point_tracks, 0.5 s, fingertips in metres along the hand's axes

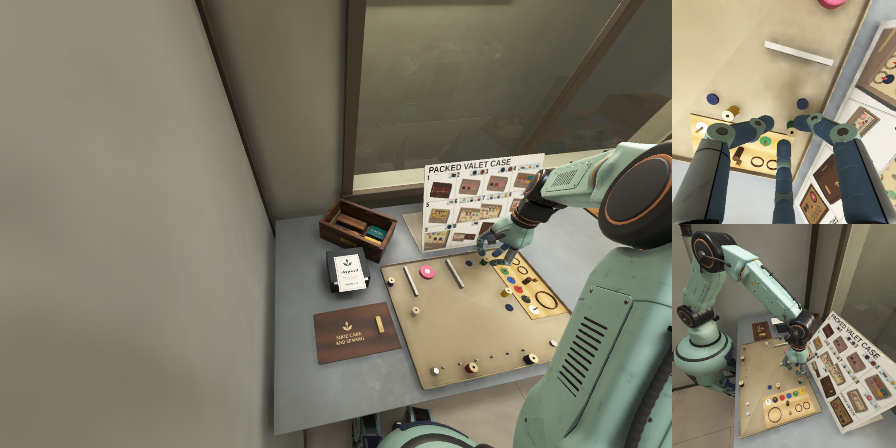R 471 96 680, -4 69 72, 10 -71 69, 27, tips 0 -22 146, 19 11 147, -19 11 147. Base. Camera 665, 0 -66 -75
0: (514.6, 227.9, 0.594)
1: (493.3, 261.2, 0.664)
2: (487.4, 248.5, 0.696)
3 thumb: (0.000, -0.022, 0.146)
4 index: (0.019, 0.011, 0.147)
5 middle: (-0.019, 0.011, 0.147)
base: (0.000, 0.000, 0.000)

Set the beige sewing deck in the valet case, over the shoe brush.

0: (562.9, 244.3, 0.573)
1: (536.4, 275.7, 0.646)
2: (527.2, 261.6, 0.678)
